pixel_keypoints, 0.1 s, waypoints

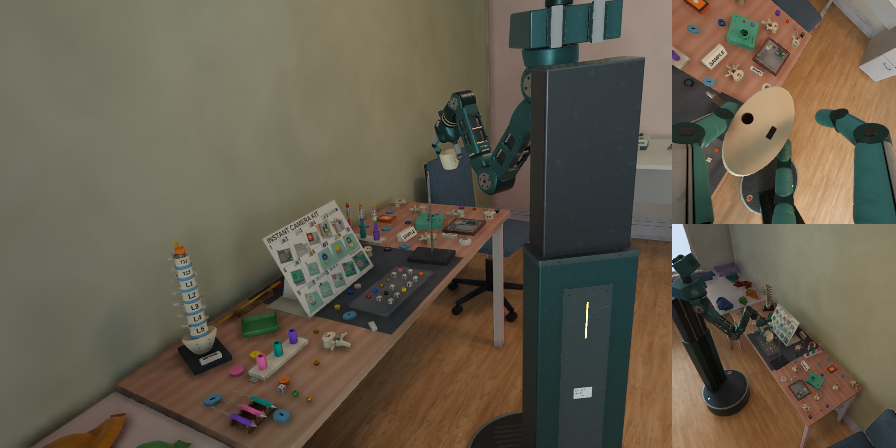R 429 -248 1789, 40 60 70, 85 4 -52, 68, tips 0 -66 153, 43 25 153, -10 6 152. Base. Camera 841, -12 -94 -33

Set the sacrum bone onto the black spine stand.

R601359502598396500618394507t500510499i500500500m509495495 B500500500
